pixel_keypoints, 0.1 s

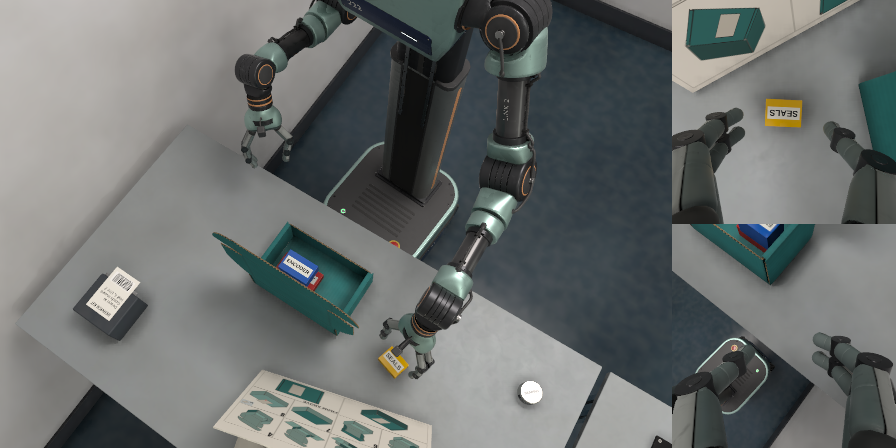R -170 -169 1440, 7 78 62, -99 12 -4, 64, tips 0 -41 145, 12 40 147, -12 40 147. L 146 292 1280, -23 57 79, -64 -70 31, 89, tips 0 53 146, 12 -52 147, -12 -52 147. Base. Camera 1390, -3 -38 -92

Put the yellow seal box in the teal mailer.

R426338500450398500415403500t500500500i500500500m500500500 L579660510545664510579722509t500500500i500500500m500500500 B500500500
